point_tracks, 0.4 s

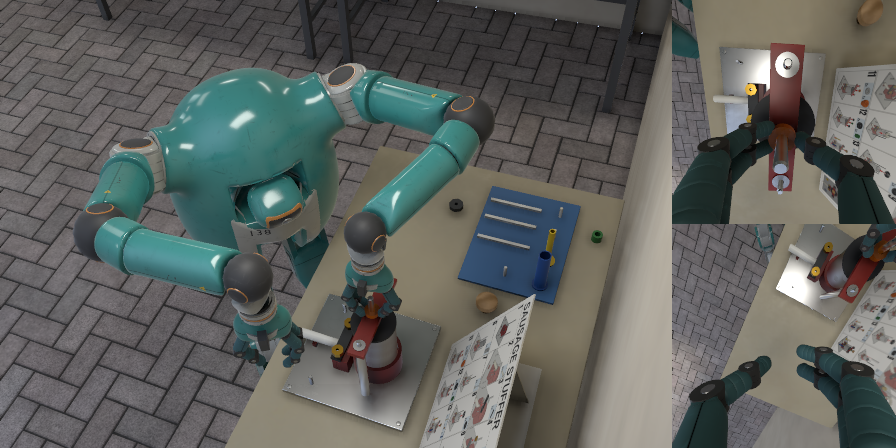R -105 223 1276, 9 62 78, 99 -16 1, 27, tips 0 -22 145, 12 22 147, -12 21 147. L 71 164 1471, 9 63 77, 92 24 -31, 20, tips 0 19 145, 12 -18 146, -12 -19 146. Base. Camera 1463, -10 -63 -77
0: (260.4, 318.3, 1.182)
1: (258.6, 358.1, 1.275)
2: (286.2, 353.6, 1.276)
3: (0.000, -0.022, 0.145)
4: (0.012, 0.022, 0.147)
5: (-0.012, 0.021, 0.147)
10: (368.0, 271.3, 1.379)
11: (381.4, 310.6, 1.465)
12: (362.0, 304.9, 1.477)
13: (0.000, 0.019, 0.145)
14: (0.012, -0.018, 0.146)
15: (-0.012, -0.019, 0.146)
base: (0.000, 0.000, 0.000)

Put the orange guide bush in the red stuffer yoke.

0: (260.4, 318.3, 1.182)
1: (258.5, 358.1, 1.275)
2: (286.3, 353.6, 1.276)
3: (0.000, -0.023, 0.145)
4: (0.012, 0.021, 0.147)
5: (-0.012, 0.022, 0.147)
10: (368.3, 273.7, 1.385)
11: (378.0, 311.6, 1.473)
12: (365.9, 308.1, 1.481)
13: (0.000, 0.010, 0.142)
14: (0.012, -0.011, 0.144)
15: (-0.012, -0.012, 0.144)
